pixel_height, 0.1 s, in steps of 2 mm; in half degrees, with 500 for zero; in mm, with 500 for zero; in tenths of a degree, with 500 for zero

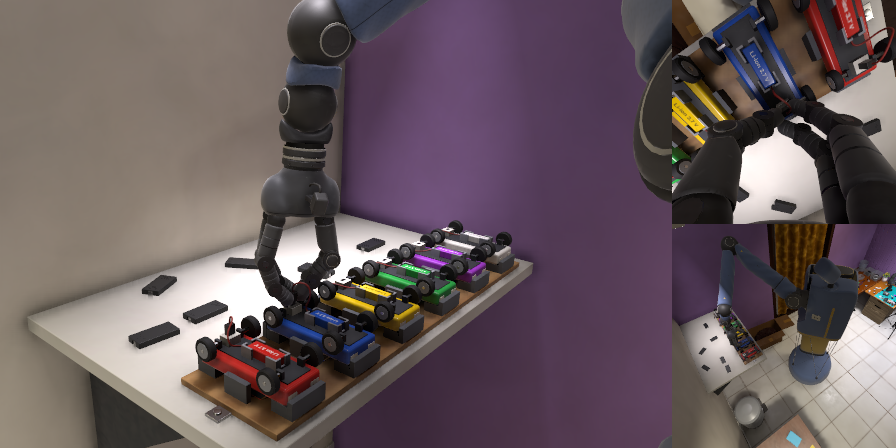R -50 347 765, -6 99 -9, -95 -8 -30, 0, tips 0 -11 176, 15 14 178, -15 2 175. Base. Camera 1231, 1 31 95, 100 -3 0

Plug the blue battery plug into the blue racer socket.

R293289441t500503499i500489496m500502501 B500500500
